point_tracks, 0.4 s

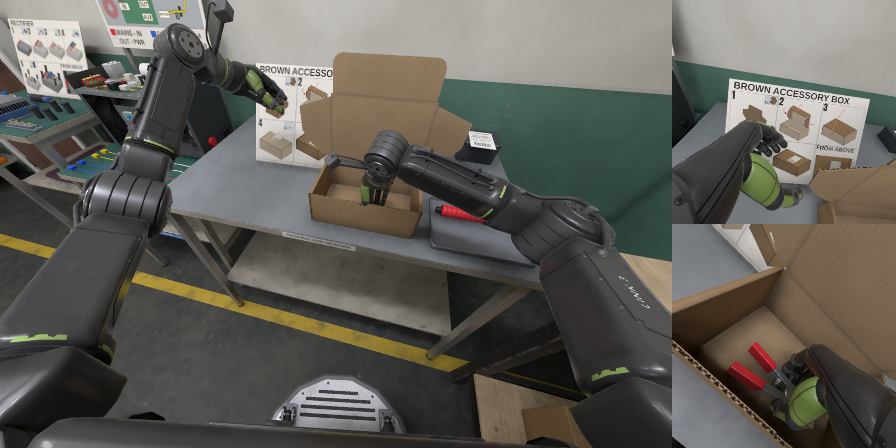R 83 -38 612, -2 79 61, 9 -61 79, 29, tips 15 24 124, 20 70 126, 4 66 124, -13 68 122, -28 65 109. L -144 -314 581, 70 43 57, 9 73 -67, 60, tips 15 -9 124, 21 -84 126, 4 -84 125, -12 -85 122, -27 -87 109. Base. Camera 448, 0 -67 -74
0: (370.4, 167.6, 0.538)
1: (365.5, 214.2, 0.592)
2: (365.2, 204.2, 0.631)
3: (0.015, 0.024, 0.124)
4: (0.020, 0.070, 0.126)
5: (0.004, 0.066, 0.124)
6: (-0.013, 0.068, 0.122)
7: (-0.028, 0.065, 0.109)
10: (235.2, 63.3, 0.512)
11: (278.1, 108.0, 0.554)
12: (280.4, 96.5, 0.607)
13: (0.015, -0.009, 0.124)
14: (0.021, -0.084, 0.126)
15: (0.004, -0.084, 0.125)
16: (-0.012, -0.085, 0.122)
17: (-0.027, -0.087, 0.109)
base: (0.000, 0.000, 0.000)

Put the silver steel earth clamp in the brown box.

0: (370.5, 166.9, 0.539)
1: (365.6, 212.1, 0.598)
2: (365.4, 204.8, 0.626)
3: (0.015, 0.025, 0.124)
4: (0.020, 0.070, 0.127)
5: (0.004, 0.065, 0.124)
6: (-0.013, 0.067, 0.122)
7: (-0.028, 0.064, 0.109)
10: (235.1, 63.4, 0.513)
11: (278.0, 108.2, 0.554)
12: (280.3, 96.7, 0.608)
13: (0.015, -0.010, 0.124)
15: (0.004, -0.085, 0.125)
